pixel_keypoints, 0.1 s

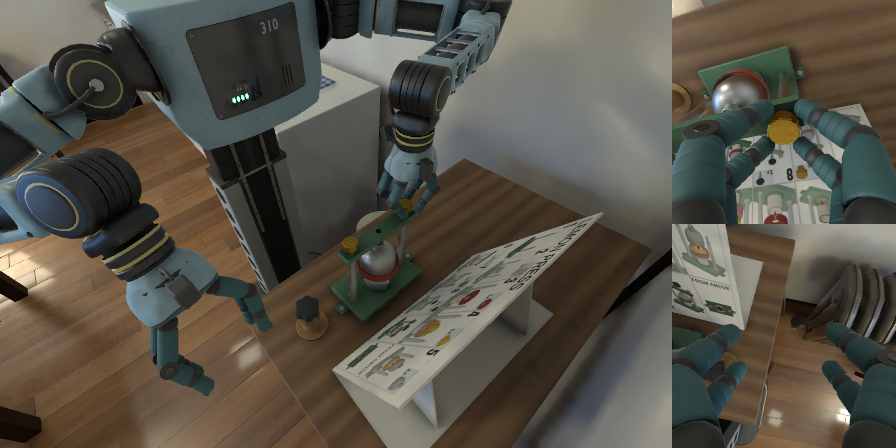R -129 146 370, 46 80 40, -62 60 -50, 69, tips 19 -43 131, 19 42 131, -19 43 131, -19 -42 131. L 134 -39 591, 7 68 73, 91 -35 23, 16, tips 19 16 131, 19 -16 131, -19 -16 131, -19 16 131. Base. Camera 620, -7 -68 -73

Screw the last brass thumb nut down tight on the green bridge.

R325570500419640497363724503t500500500i500501500m500500500r500499500 L575389500575463503561474497t500500500i500500500m500500500r500500500 B500500500
